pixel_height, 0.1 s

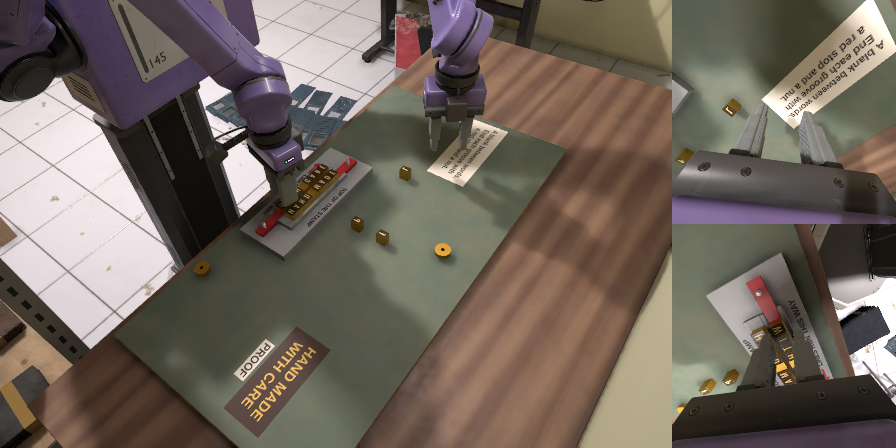R -140 618 605, 0 100 0, -60 0 80, 24. L 153 608 699, 0 100 0, 100 0 -4, 40. Camera 687, -6 76 65, 100 8 0

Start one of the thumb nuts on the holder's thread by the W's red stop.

R277195069500503500509 L447140079
